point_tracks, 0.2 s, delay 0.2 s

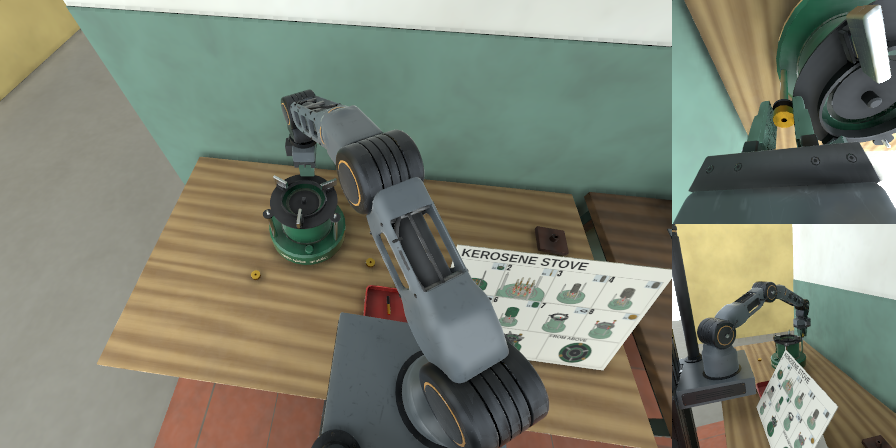R -77 -155 837, 0 53 85, -1 85 -53, 23. Base. Head 9 58. Camera 820, 0 -52 -85
0: (302.6, 132.3, 0.735)
1: (307.1, 160.6, 0.849)
2: (306.2, 172.5, 0.826)
base: (0.000, 0.000, 0.000)
head: (0.160, 1.019)

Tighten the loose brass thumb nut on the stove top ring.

0: (302.5, 132.6, 0.735)
1: (313.2, 161.3, 0.848)
2: (299.8, 172.4, 0.826)
